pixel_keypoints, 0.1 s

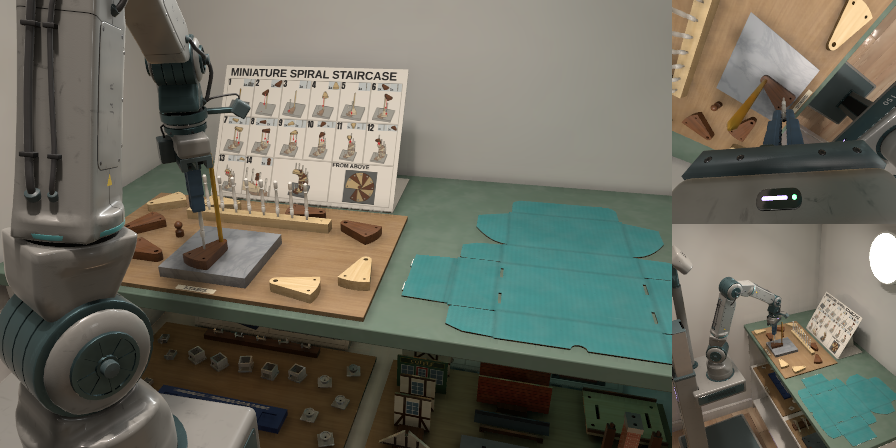R -224 -35 929, 3 90 44, 40 39 -83, 6. Camera 511, -3 -90 -44

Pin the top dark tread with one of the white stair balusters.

R344360500355463498358470503
